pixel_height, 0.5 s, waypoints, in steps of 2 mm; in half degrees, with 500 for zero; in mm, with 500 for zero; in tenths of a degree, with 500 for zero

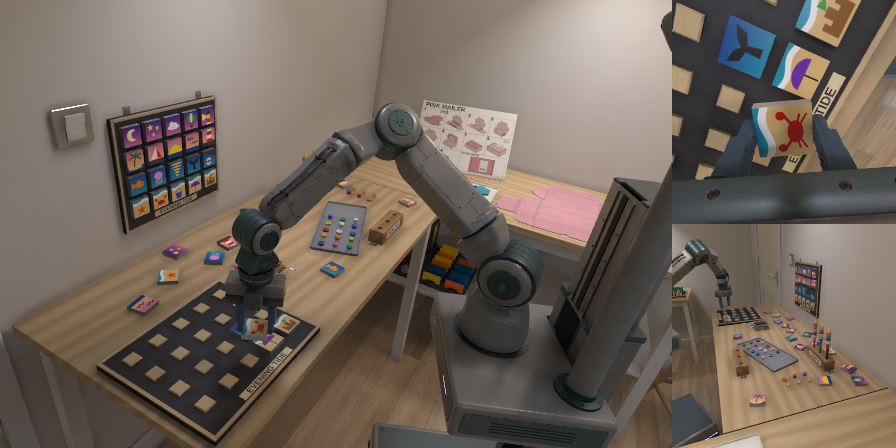R -104 643 708, 0 100 0, 100 0 -2, 49. Base. Camera 1536, 5 48 87, 100 -9 0

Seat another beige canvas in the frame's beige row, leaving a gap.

R226357441499556501494
